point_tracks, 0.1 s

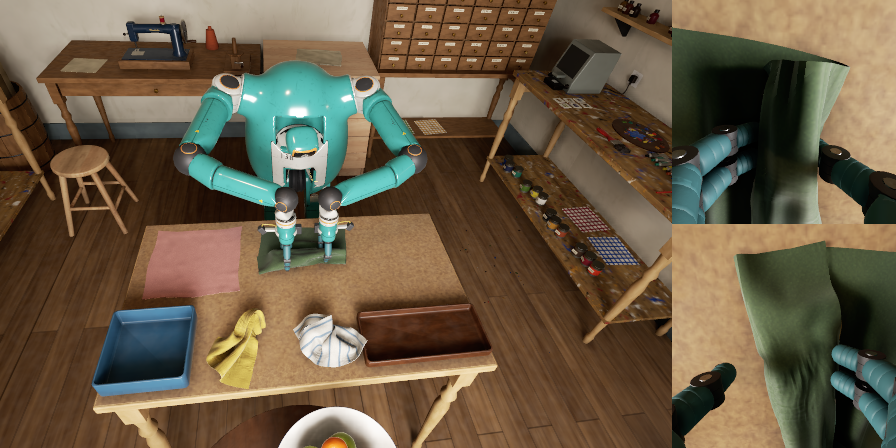R -157 100 1264, -7 72 69, -12 -70 71, 75, tips 0 -47 145, 12 45 146, -12 45 146. L -36 96 1316, -8 72 68, 14 69 -71, 33, tips 0 25 145, 12 -25 146, -12 -25 146. Base. Camera 1000, 7 -72 -69
0: (285.1, 227.7, 1.180)
1: (286.3, 265.8, 1.230)
2: (285.3, 243.4, 1.297)
3: (0.000, -0.047, 0.145)
4: (0.012, 0.045, 0.146)
5: (-0.012, 0.045, 0.146)
10: (326.8, 225.8, 1.234)
11: (325.2, 257.6, 1.297)
12: (323.3, 245.9, 1.335)
13: (0.000, 0.025, 0.145)
14: (0.012, -0.025, 0.146)
15: (-0.012, -0.025, 0.146)
base: (0.000, 0.000, 0.000)

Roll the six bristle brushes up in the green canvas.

0: (284.9, 228.5, 1.189)
1: (286.0, 266.4, 1.238)
2: (285.1, 244.1, 1.306)
4: (0.012, 0.046, 0.146)
5: (-0.012, 0.046, 0.146)
10: (326.8, 225.9, 1.234)
11: (325.2, 257.6, 1.298)
12: (323.3, 246.1, 1.335)
14: (0.012, -0.025, 0.147)
15: (-0.012, -0.024, 0.146)
